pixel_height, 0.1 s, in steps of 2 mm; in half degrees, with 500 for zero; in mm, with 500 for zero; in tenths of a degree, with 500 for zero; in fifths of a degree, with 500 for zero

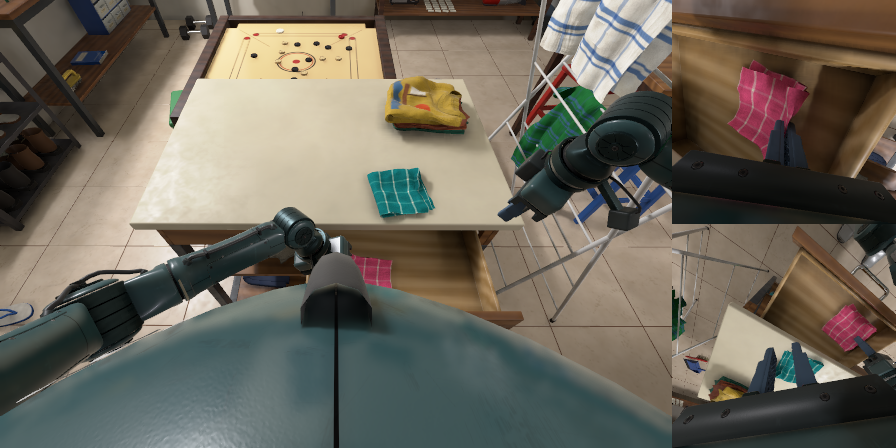R 299 414 322, -7 97 25, -70 12 -70, 23. L 16 643 307, 44 90 -1, -90 44 0, 3. Base. Head 0 55. Camera 1352, 0 82 57, 100 0 0

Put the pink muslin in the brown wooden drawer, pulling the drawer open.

R511207469 L338276349500500505503 B500500500
